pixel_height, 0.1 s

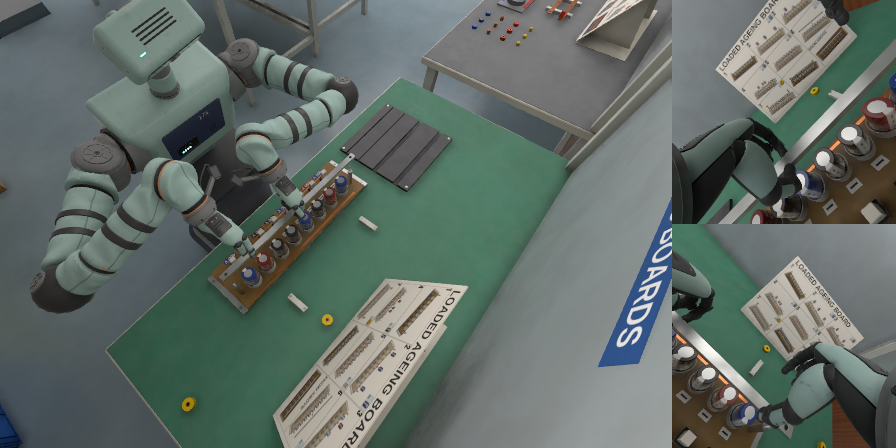R -229 636 280, 0 100 0, 77 0 -64, 34, tips 13 7 105, 13 71 105, 5 37 62. L -128 700 400, 0 100 0, -77 0 64, 5, tips 15 -26 91, 16 -49 92, 5 -37 53. Base. Camera 832, -3 89 46, 100 3 0

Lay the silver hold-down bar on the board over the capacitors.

R242248184500501499501t500500500i500501500m500500500 L294214125500500500495t502482490i503517487m500500500 B500500500
